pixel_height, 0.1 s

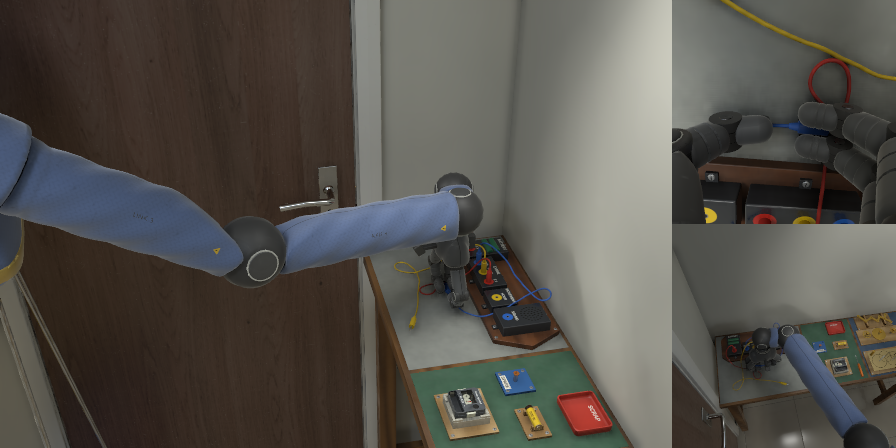R 203 1088 1392, 0 100 0, -20 0 98, 19, tips 0 -21 158, 15 21 159, -15 21 160. Base. Camera 1092, -2 54 84, 100 4 0

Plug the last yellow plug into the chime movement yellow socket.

R446301002500500500502t500498501i500501501m500500500 B500500500
